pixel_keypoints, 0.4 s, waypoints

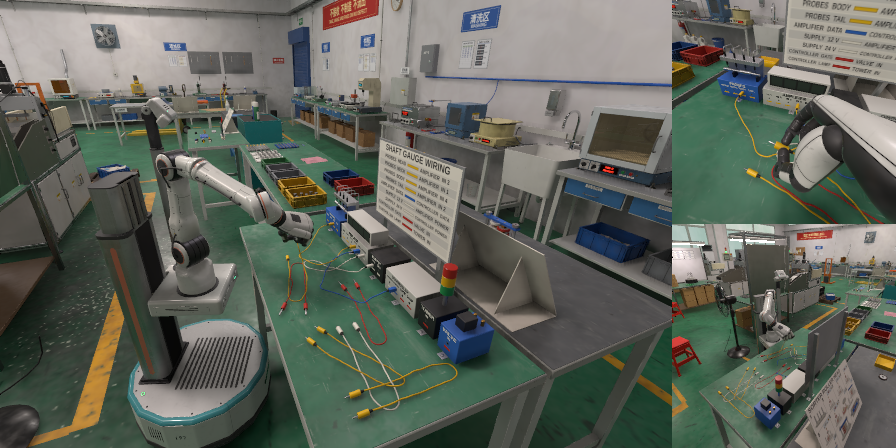R -158 61 1320, -15 60 79, 94 -16 30, 0, tips 24 53 154, 26 80 156, 9 64 88, -15 61 79, -31 60 72. Base. Camera 1554, 0 -91 -42

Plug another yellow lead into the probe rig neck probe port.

R461494495457522496462521496t501504498i501495498m500500500r500500500l501500500 B500500500
